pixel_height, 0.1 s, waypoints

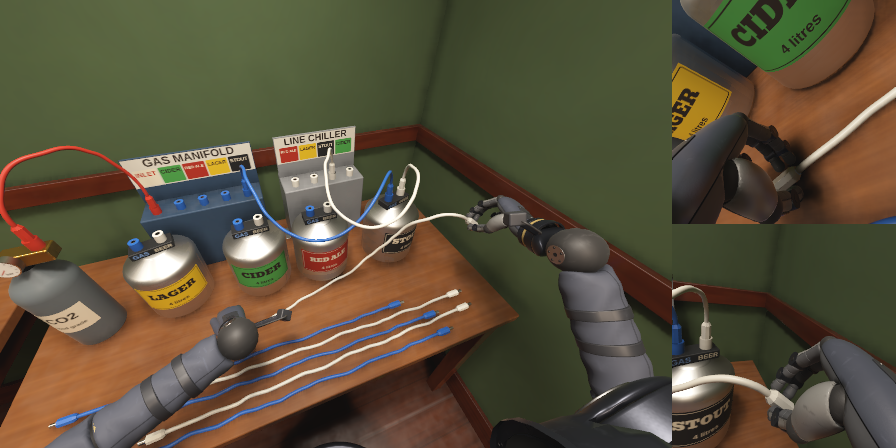R 334 409 454, -35 79 50, 32 -40 86, 13, tips 14 33 124, 23 61 125, 6 61 125, -10 43 56, -22 42 51. L -256 666 293, -16 99 -3, 51 6 -86, 23, tips 15 -28 124, 24 -66 125, 6 -65 125, -10 -40 66, -21 -39 60. Base. Camera 683, 0 68 74, 100 0 0

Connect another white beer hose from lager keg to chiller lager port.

R472220274500500500488t502514496i499494498m500493497r500500500l500500500 L238333017500500500496t500497500i500502501m500504500l500501499 B500500500
